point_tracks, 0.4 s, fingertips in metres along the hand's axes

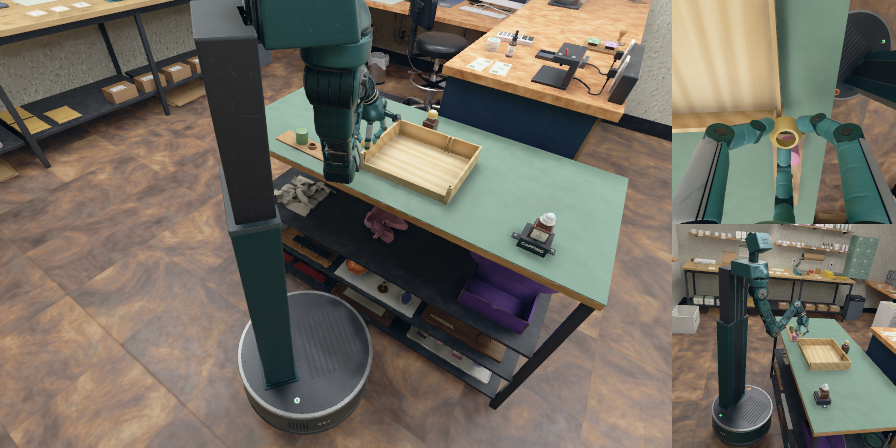R 107 -278 1207, -5 71 70, -92 25 -31, 31, tips 0 -21 151, 22 13 152, -22 13 151. Base. Camera 764, 4 -71 -70
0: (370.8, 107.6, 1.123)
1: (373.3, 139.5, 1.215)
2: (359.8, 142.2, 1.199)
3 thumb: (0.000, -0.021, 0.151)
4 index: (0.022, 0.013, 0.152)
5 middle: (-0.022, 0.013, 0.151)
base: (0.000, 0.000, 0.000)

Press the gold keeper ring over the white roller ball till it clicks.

0: (407.6, 118.5, 1.071)
1: (406.1, 152.1, 1.158)
2: (395.4, 153.1, 1.151)
3 thumb: (0.000, 0.007, 0.135)
4 index: (-0.015, -0.007, 0.126)
5 middle: (0.014, -0.008, 0.125)
